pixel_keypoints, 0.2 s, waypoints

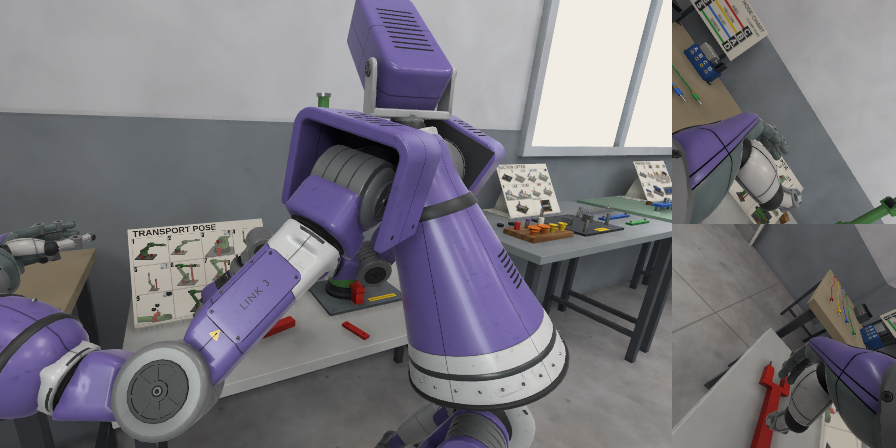R -276 239 841, -10 85 52, -88 16 -44, 48, tips 15 15 125, 24 78 125, 6 78 125, -10 40 66. L -436 17 582, 56 -27 79, 83 18 -53, 50, tips 15 -14 124, 24 -79 125, 6 -80 125, -10 -40 66. Base. Camera 614, 4 -96 -29

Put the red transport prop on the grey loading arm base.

R376584526397635515372644530t500500500i500500500m500500500r500500500 L147551500250519503233508498t500500500i500499500m500500500r500500500
